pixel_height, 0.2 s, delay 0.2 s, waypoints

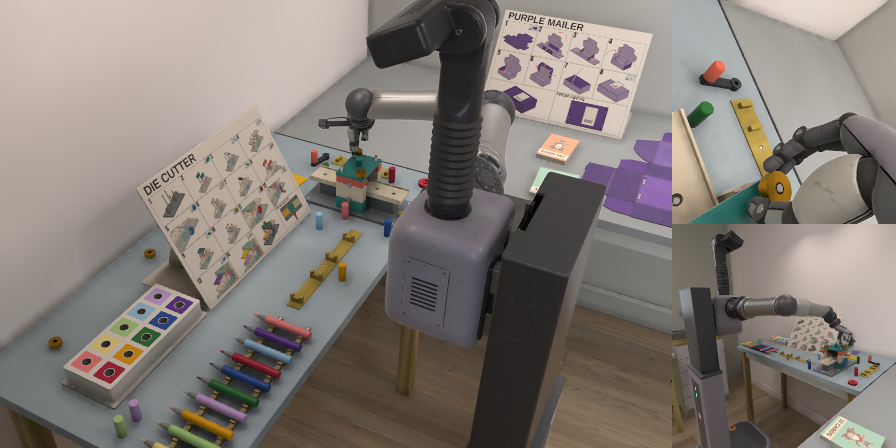R 49 882 1515, 0 100 1, 5 -1 100, 24, tips 13 22 104, 21 54 105, 9 62 106, -8 36 48. Base. Camera 1007, 0 59 81, 100 0 0

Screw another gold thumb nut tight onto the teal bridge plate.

R354150124500498500509t500496500i499508500m497500500r500498507 B500501500
